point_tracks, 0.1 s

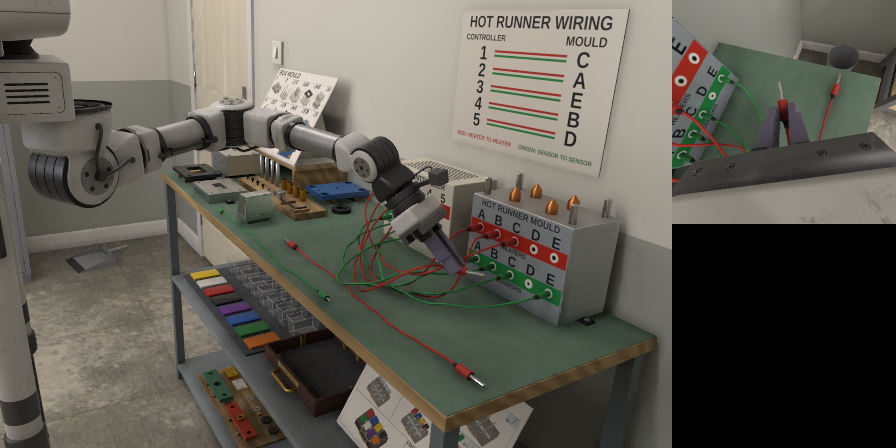R 200 68 978, 59 80 -8, -48 28 -83, 13. Base. Camera 505, 3 -95 -32
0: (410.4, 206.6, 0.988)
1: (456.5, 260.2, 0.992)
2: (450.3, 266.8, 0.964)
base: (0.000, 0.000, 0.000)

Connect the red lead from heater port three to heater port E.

0: (419.2, 204.8, 0.975)
1: (465.4, 257.0, 0.989)
2: (464.0, 261.3, 0.970)
